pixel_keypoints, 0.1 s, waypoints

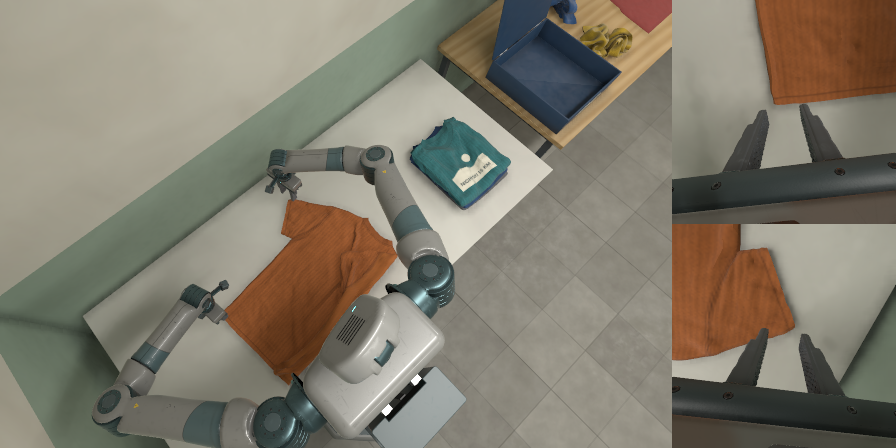R -186 -119 1653, 1 35 94, -79 -57 22, 44. L -415 312 1494, 1 35 94, 76 61 -24, 45. Base. Camera 2425, -1 -35 -94

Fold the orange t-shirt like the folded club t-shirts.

R449440523 L376624525392640524380622523 B500500500
